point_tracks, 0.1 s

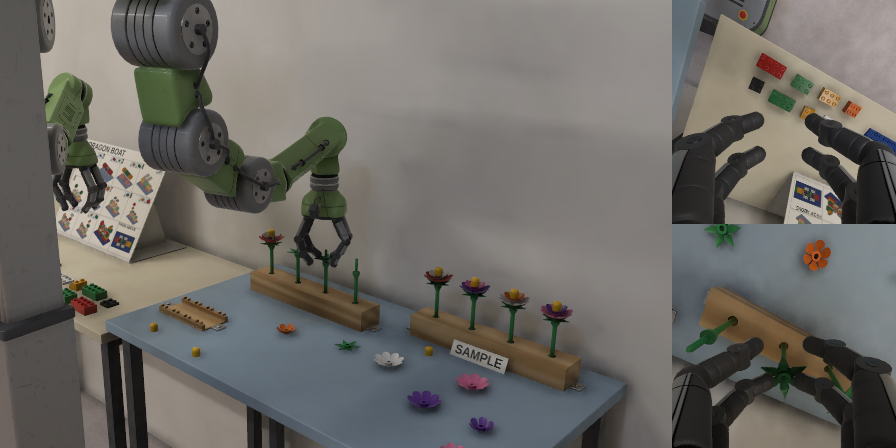R -26 70 1641, -1 96 29, -98 -7 20, 35, tips 18 -26 147, 18 25 147, -18 16 142, -18 -17 143. L -589 -46 1780, -1 96 29, -96 -9 26, 36, tips 18 26 147, 18 -26 147, -18 -25 147, -18 26 147. Base. Camera 1453, 1 -96 -29
0: (323.2, 201.3, 1.606)
1: (335.3, 257.1, 1.635)
2: (310.1, 254.9, 1.646)
3: (0.018, -0.026, 0.147)
4: (0.018, 0.025, 0.147)
5: (-0.018, 0.016, 0.142)
6: (-0.018, -0.017, 0.143)
10: (74.3, 151.7, 1.746)
11: (68.1, 202.0, 1.788)
12: (89.5, 204.1, 1.773)
13: (0.018, 0.026, 0.147)
14: (0.018, -0.026, 0.147)
15: (-0.018, -0.025, 0.147)
16: (-0.018, 0.026, 0.147)
base: (0.000, 0.000, 0.000)

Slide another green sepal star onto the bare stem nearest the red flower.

0: (323.2, 201.3, 1.606)
1: (335.5, 257.1, 1.635)
2: (309.9, 254.9, 1.646)
3: (0.018, -0.025, 0.147)
5: (-0.018, 0.015, 0.142)
6: (-0.018, -0.015, 0.142)
10: (74.2, 151.7, 1.746)
11: (68.0, 202.0, 1.788)
12: (89.5, 204.1, 1.773)
15: (-0.018, -0.026, 0.147)
